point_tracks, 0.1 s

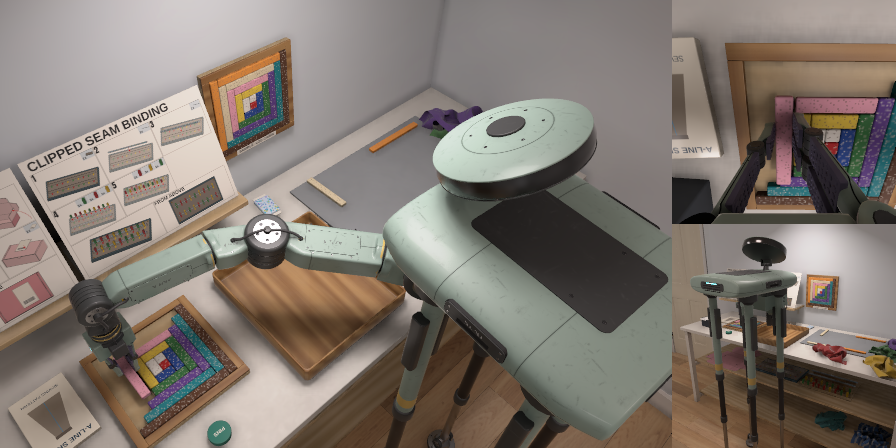R -475 316 1248, -2 67 74, 73 -49 47, 21. Base. Camera 1203, 2 -67 -74
0: (108.7, 335.8, 1.159)
1: (115.2, 369.3, 1.238)
2: (131.7, 358.2, 1.257)
base: (0.000, 0.000, 0.000)

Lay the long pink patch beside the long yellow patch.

0: (109.9, 338.0, 1.166)
1: (118.3, 369.8, 1.247)
2: (130.7, 361.5, 1.262)
